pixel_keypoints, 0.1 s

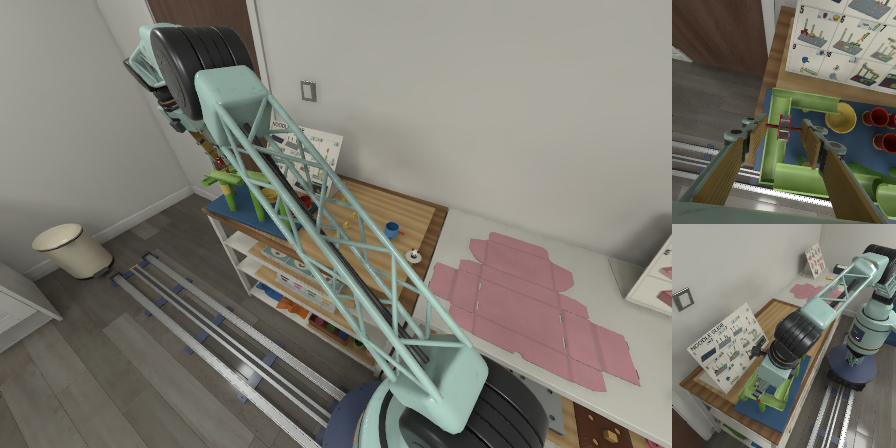R -485 -283 939, 15 47 87, 90 30 -32, 58. Base. Head -20 43. Camera 666, 0 -73 -68

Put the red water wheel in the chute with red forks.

R365363501379395498390400503 B500500500
